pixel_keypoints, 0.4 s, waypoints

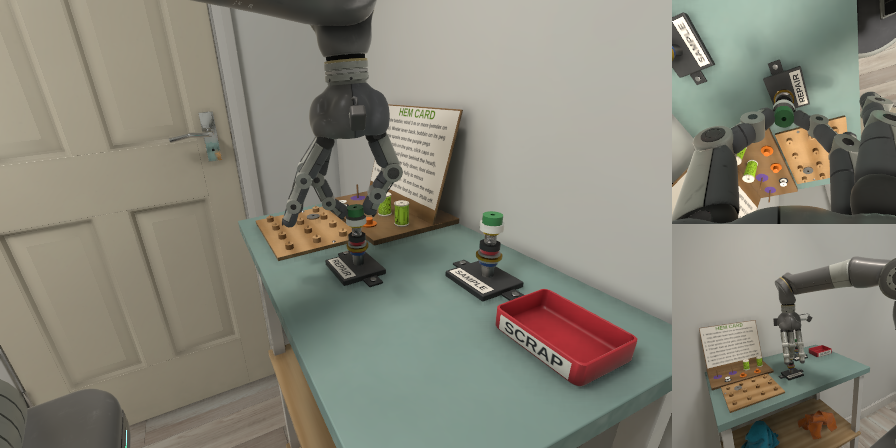R 29 -32 557, 8 92 37, -100 8 0, 21, tips 0 -23 175, 30 100 174, 0 21 178, -30 94 176. Base. Camera 300, -8 -92 -38

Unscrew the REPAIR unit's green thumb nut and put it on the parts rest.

R511318482525439484508442484t500513495i500500500m500478492r500500500 B500500500
